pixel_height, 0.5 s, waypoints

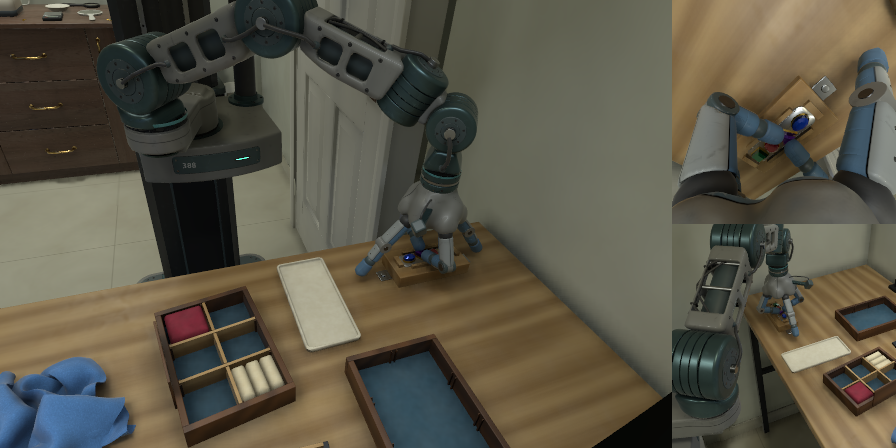R 182 493 581, 0 100 0, -34 0 94, 8, tips 0 -13 127, 115 0 146, 0 14 127, -115 0 146. Camera 512, 4 59 81, 100 -6 0

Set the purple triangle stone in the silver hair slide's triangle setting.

R417270000500500500492t500508493i488500508m500488490r508500506
